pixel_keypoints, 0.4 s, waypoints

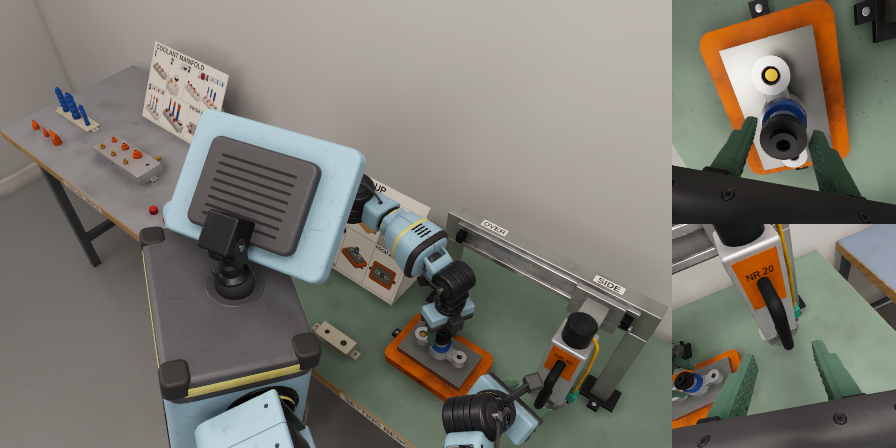R 344 317 988, 66 11 75, 58 56 -59, 56. L 257 269 1318, 3 71 71, 93 -28 25, 53. Base. Camera 1248, -3 -70 -71

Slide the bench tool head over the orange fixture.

R660775499 L611620500617657499593672500 B500500500
